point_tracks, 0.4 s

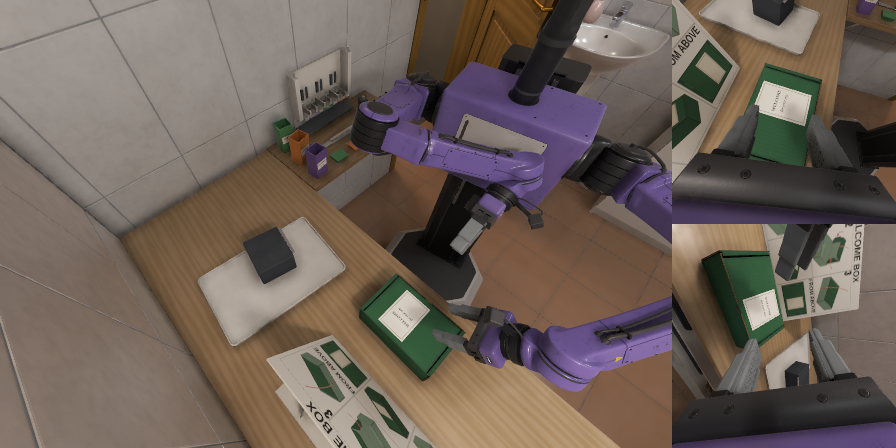R 280 51 691, -60 79 14, -41 -15 -90, 60. L 237 209 644, -59 0 81, 62 -64 45, 60. Base. Camera 844, -2 -56 -83
0: (493.5, 203.0, 0.674)
1: (459.1, 246.7, 0.726)
2: (457.5, 243.7, 0.655)
10: (505.6, 339.0, 0.547)
11: (454.9, 307.4, 0.662)
12: (437.9, 336.9, 0.626)
base: (0.000, 0.000, 0.000)

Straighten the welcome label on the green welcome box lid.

done
